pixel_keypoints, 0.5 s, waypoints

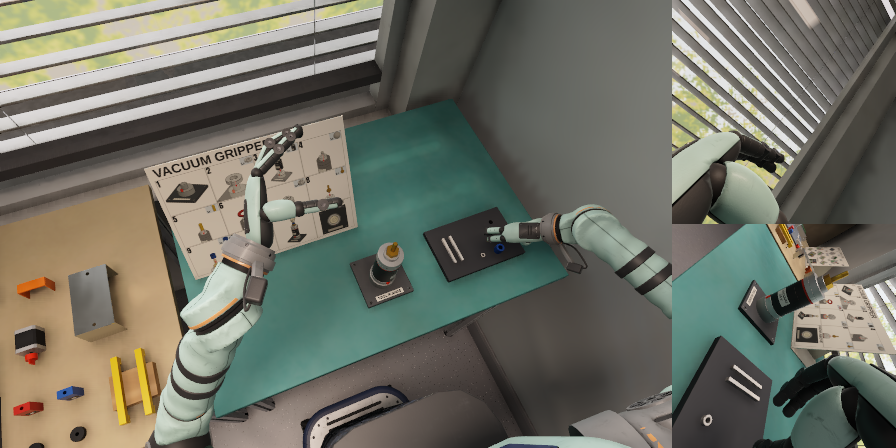R 378 33 941, -8 13 99, -99 -10 -6, 32, tips 13 17 104, 18 62 105, 3 62 105. L -26 -68 495, 87 -48 15, 49 87 -6, 81, tips 13 10 103, 18 -89 104, 3 -89 105. Base. Camera 953, 4 -44 -90

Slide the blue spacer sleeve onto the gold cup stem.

R693528562678527555655530554t500500500i500500500m500500500 L389485500498469499458362499
